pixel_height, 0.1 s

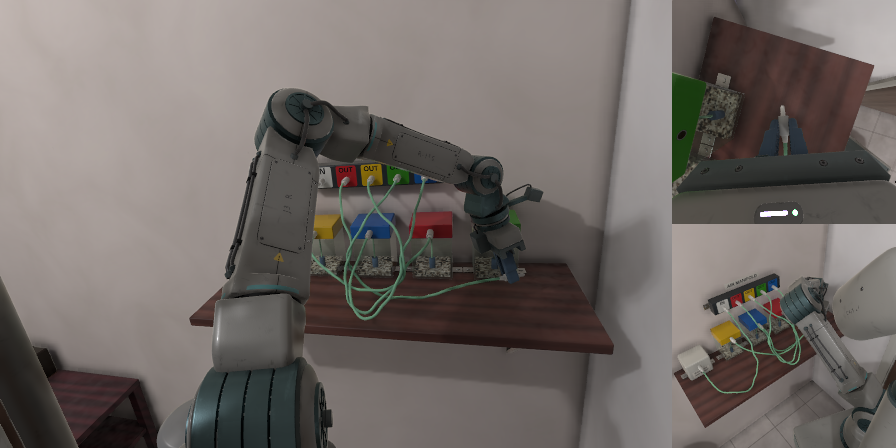R 304 397 707, 30 95 3, 10 0 -99, 13. Camera 459, -4 33 94, 99 12 0

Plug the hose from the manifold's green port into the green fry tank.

R509267077500481503487
